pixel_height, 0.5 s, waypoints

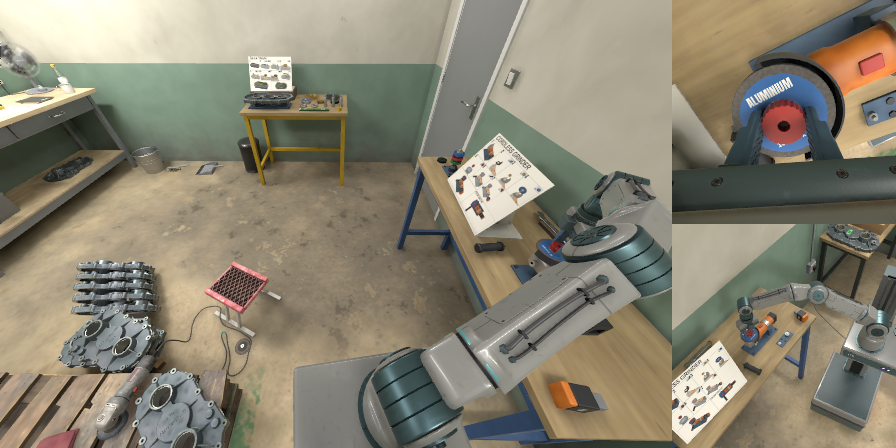R 694 550 458, 0 100 0, -36 0 -93, 38. Base. Camera 703, 0 70 72, 100 0 0

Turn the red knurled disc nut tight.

R557247153501629500486 B500500500
